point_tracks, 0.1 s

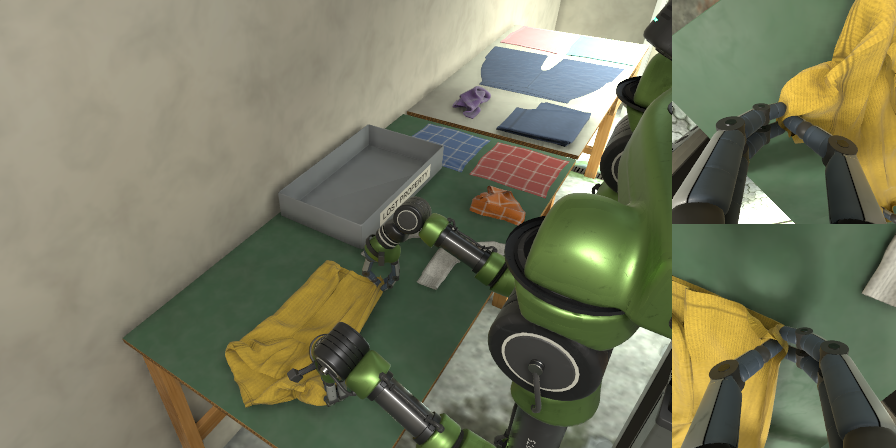R 122 154 1356, 6 79 61, 99 3 -14, 0, tips 0 -9 144, 12 3 146, -12 2 146. L -10 351 1079, 4 78 63, -40 -56 72, 0, tips 0 8 144, 12 -5 146, -12 -4 146. Base. Camera 1004, -4 -78 -62
0: (381.4, 246.9, 1.283)
1: (377.9, 281.8, 1.358)
2: (385.5, 282.2, 1.355)
3: (0.000, -0.009, 0.144)
4: (0.012, 0.003, 0.146)
5: (-0.012, 0.002, 0.146)
10: (327.4, 356.3, 1.004)
11: (328.3, 388.1, 1.087)
12: (332.1, 395.8, 1.072)
13: (0.000, 0.008, 0.144)
14: (0.012, -0.005, 0.146)
15: (-0.012, -0.004, 0.146)
base: (0.000, 0.000, 0.000)

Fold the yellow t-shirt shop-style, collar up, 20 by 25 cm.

0: (385.0, 249.8, 1.281)
1: (380.9, 284.3, 1.357)
2: (388.6, 284.6, 1.354)
3: (0.000, 0.019, 0.128)
4: (0.012, -0.020, 0.133)
5: (-0.012, -0.019, 0.133)
10: (335.9, 366.0, 1.004)
11: (336.2, 397.2, 1.087)
12: (340.1, 405.0, 1.072)
13: (0.000, -0.019, 0.127)
14: (0.012, 0.017, 0.133)
15: (-0.012, 0.018, 0.134)
